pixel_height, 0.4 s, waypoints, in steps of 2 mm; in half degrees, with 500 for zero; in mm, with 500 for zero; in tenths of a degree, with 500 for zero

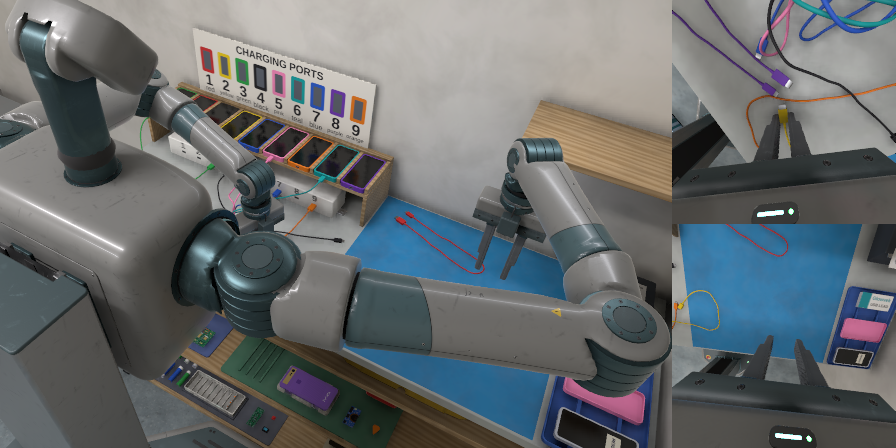R 357 742 693, 0 100 0, 88 0 -48, 40. L -132 977 899, 0 100 -1, 72 0 69, 15. Base. Camera 1839, 4 68 73, 100 -6 0

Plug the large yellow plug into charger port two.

R492266549 L258256437500500500485 B500500500
